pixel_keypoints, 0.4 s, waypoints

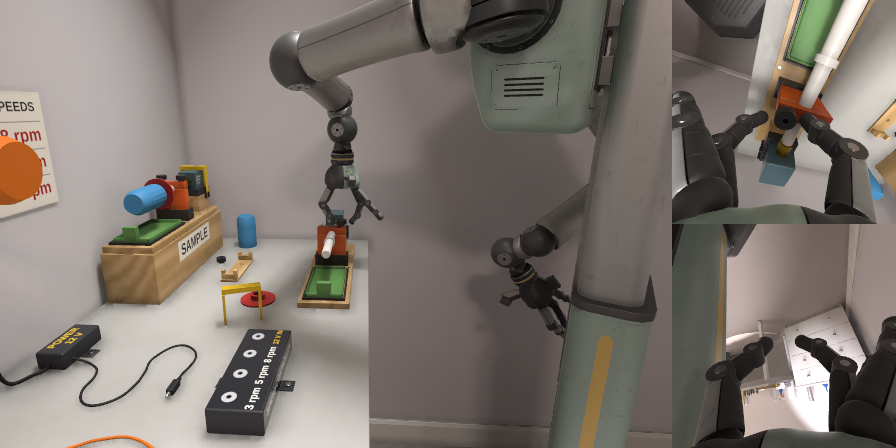R 566 257 1022, 60 80 2, 46 -37 81, 25, tips 0 -22 145, 23 102 129, 0 21 146, -23 101 131. L 17 -14 1092, 0 96 27, -98 5 -17, 36, tips 0 28 145, 23 -98 134, 0 -26 146, -23 -99 132. Base. Camera 1241, -1 -96 -27

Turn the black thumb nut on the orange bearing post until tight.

R695595499724660496724643502t500500500i500499501m500501500r500502498 L505424499499495479511487518t500500500i500495495m500499500r500496497 B500500500
